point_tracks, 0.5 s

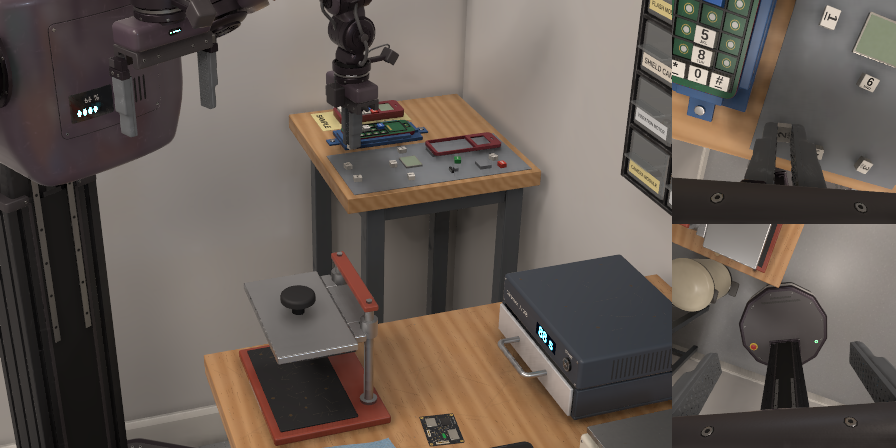R -203 -137 1364, 1 88 47, -71 34 -62, 110. L 29 -156 2069, 1 88 48, 51 40 -76, 11. Base. Camera 880, -1 -88 -47
0: (160.4, 14.7, 1.307)
1: (209.9, 95.7, 1.404)
2: (124.6, 125.4, 1.324)
10: (350.7, 77.3, 2.012)
11: (355.3, 141.3, 2.057)
12: (346.5, 135.5, 2.081)
base: (0.000, 0.000, 0.000)

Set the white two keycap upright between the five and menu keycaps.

0: (160.8, 14.3, 1.308)
1: (210.4, 95.3, 1.405)
2: (125.1, 125.0, 1.324)
10: (361.9, 62.2, 2.047)
11: (359.2, 125.6, 2.092)
12: (363.8, 119.9, 2.116)
